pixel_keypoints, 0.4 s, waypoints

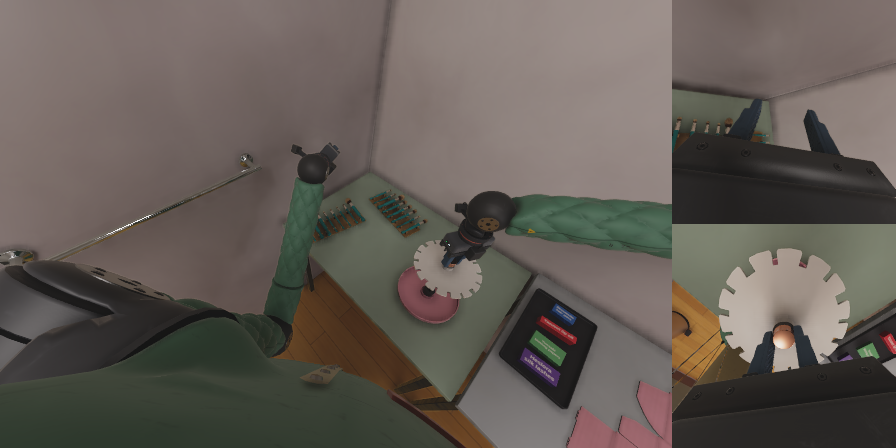R 331 106 642, 0 64 77, 97 -19 15, 27. L -25 -246 807, 18 -46 87, 66 -60 -46, 60. Base. Camera 1564, 0 -64 -77

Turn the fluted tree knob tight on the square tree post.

R633516500607549515621558485 L484408500 B500500500
